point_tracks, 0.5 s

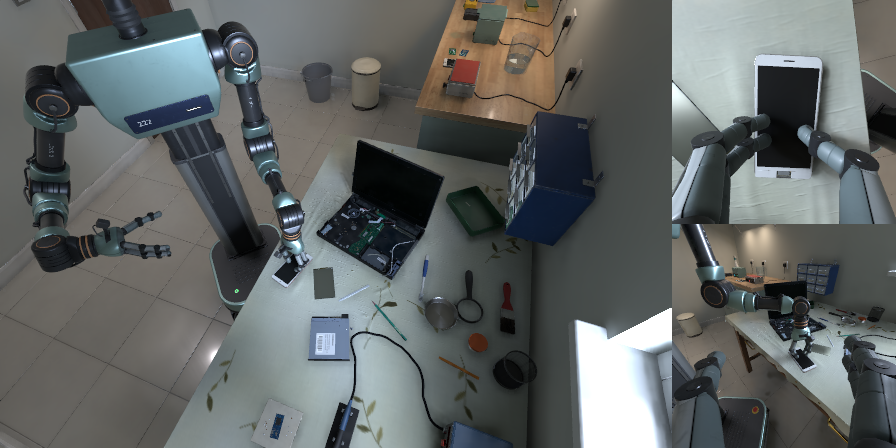R -487 23 910, 87 -21 45, 46 67 -58, 126, tips 0 -75 146, 12 74 147, -12 74 147. L -153 141 1185, -5 70 71, -80 -46 39, 29, tips 0 24 145, 12 -23 146, -12 -21 145. Camera 1804, -5 -59 -80
0: (108.0, 241.5, 0.856)
1: (155.3, 214.1, 0.953)
2: (163.3, 250.2, 0.868)
3: (0.000, -0.075, 0.146)
4: (0.012, 0.074, 0.147)
5: (-0.012, 0.074, 0.147)
10: (291.1, 239.9, 1.099)
11: (287.5, 258.6, 1.194)
12: (297.7, 265.5, 1.175)
13: (0.000, 0.024, 0.145)
14: (0.012, -0.023, 0.146)
15: (-0.012, -0.021, 0.145)

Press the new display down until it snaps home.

0: (108.2, 241.1, 0.856)
1: (155.5, 213.8, 0.953)
2: (163.5, 249.9, 0.867)
10: (291.1, 239.7, 1.100)
11: (286.5, 257.8, 1.197)
12: (298.5, 265.8, 1.174)
13: (0.000, 0.027, 0.146)
14: (0.012, -0.025, 0.147)
15: (-0.012, -0.031, 0.148)
